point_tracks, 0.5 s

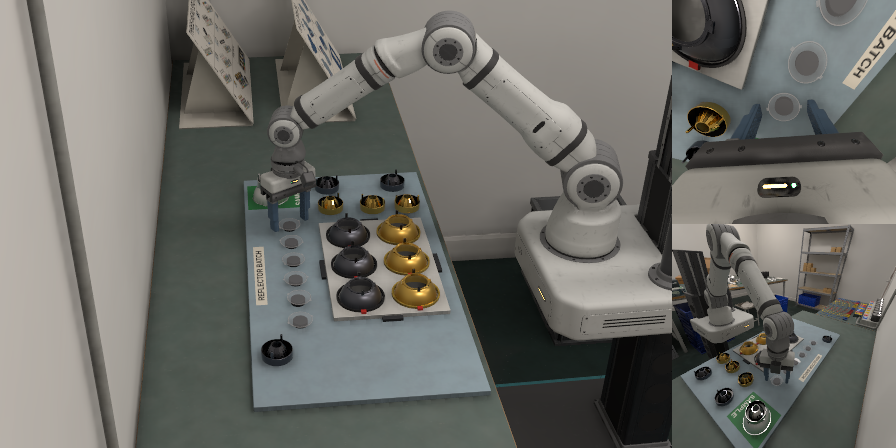R -100 -10 2090, 0 84 54, -81 32 -49, 66. Base. Camera 1166, 0 -84 -54
0: (286.9, 170.1, 2.024)
1: (304.9, 212.2, 2.111)
2: (271.7, 224.9, 2.069)
base: (0.000, 0.000, 0.000)

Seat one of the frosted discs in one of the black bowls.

0: (286.8, 171.4, 2.026)
1: (301.5, 214.6, 2.108)
2: (275.0, 224.8, 2.074)
